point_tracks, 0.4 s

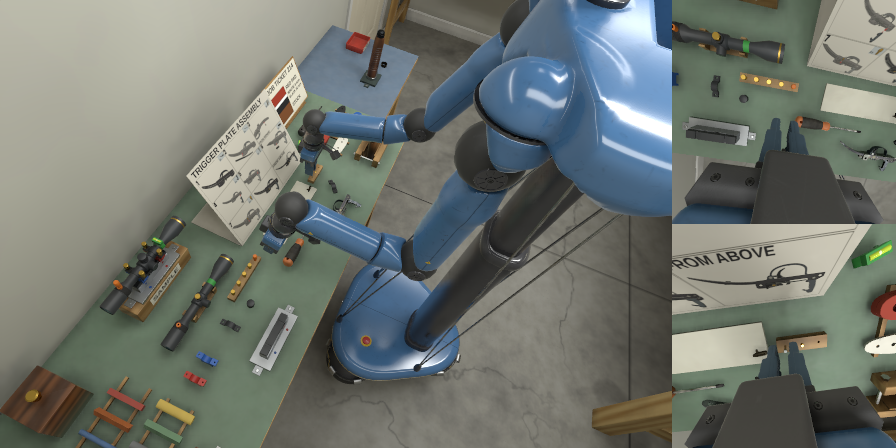R -90 -194 1419, -11 54 84, 35 -77 54, 16. L -175 59 1083, -34 42 84, 39 -75 53, 12. Base. Camera 1150, 12 -54 -84
0: (311.7, 144.5, 1.319)
1: (307.6, 171.8, 1.409)
2: (311.5, 164.7, 1.429)
10: (280.0, 226.5, 0.982)
11: (272.9, 240.1, 1.092)
12: (267.1, 249.4, 1.074)
base: (0.000, 0.000, 0.000)

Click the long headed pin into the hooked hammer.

0: (311.5, 147.8, 1.332)
1: (307.4, 174.6, 1.423)
2: (311.3, 167.6, 1.442)
10: (280.0, 226.6, 0.982)
11: (272.9, 240.1, 1.092)
12: (267.1, 249.5, 1.074)
